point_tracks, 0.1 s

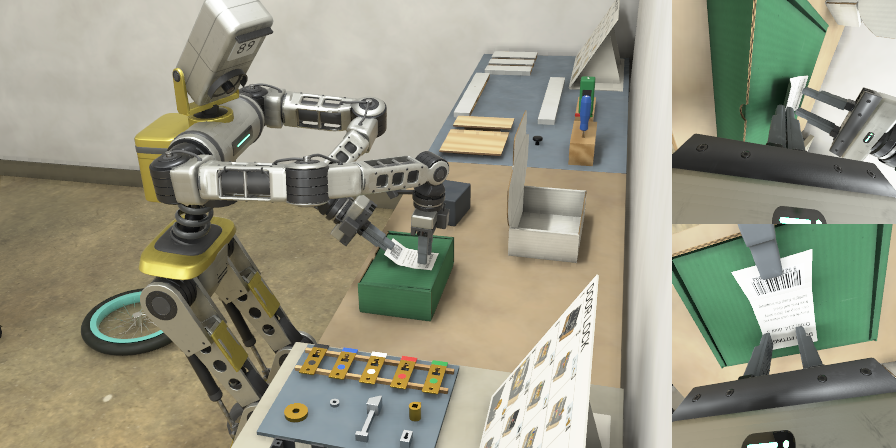R 197 66 1801, -1 88 48, 31 -45 84, 33. L 117 49 1829, 80 60 2, 51 -66 -55, 0. Base. Camera 989, -6 -89 -46
0: (427.0, 204.9, 1.744)
1: (420.9, 258.7, 1.779)
2: (426.3, 247.2, 1.824)
10: (344.2, 212.7, 1.827)
11: (389.1, 241.8, 1.823)
12: (384.3, 247.5, 1.834)
base: (0.000, 0.000, 0.000)

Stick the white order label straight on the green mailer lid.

0: (427.7, 209.7, 1.754)
1: (421.9, 263.2, 1.789)
2: (427.2, 251.5, 1.834)
10: (343.9, 216.3, 1.831)
11: (388.6, 245.3, 1.827)
12: (383.8, 251.0, 1.838)
